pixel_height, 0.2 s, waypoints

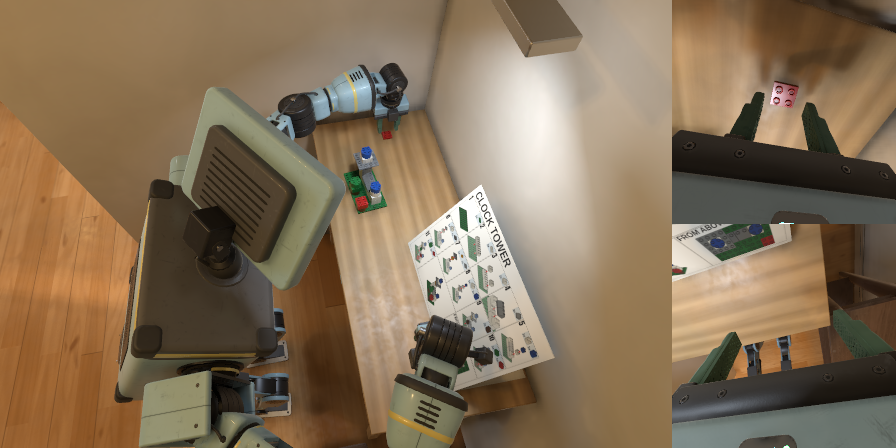R 164 912 176, 0 100 0, 13 0 -99, 110. L 147 1075 988, 1 100 1, 98 -1 19, 46. Base. Camera 1116, -2 87 50, 100 3 0

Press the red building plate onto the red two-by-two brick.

R425365204 L386131021 B500500500
